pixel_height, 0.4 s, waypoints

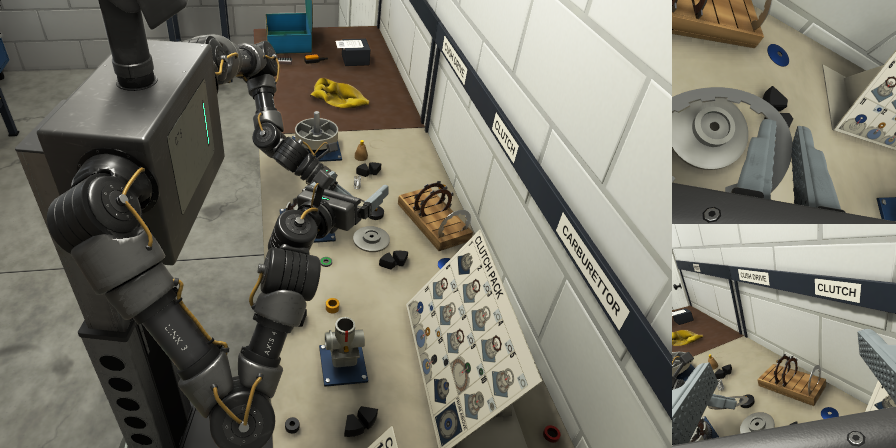R 57 667 890, 55 7 83, 83 -14 -54, 110. L 69 954 1197, 81 49 -32, -10 -43 -90, 14. Base. Camera 1105, 2 65 76, 100 -3 0

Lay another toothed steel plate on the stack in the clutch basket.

R355184438500500500500 L308202126536523472494 B500500500
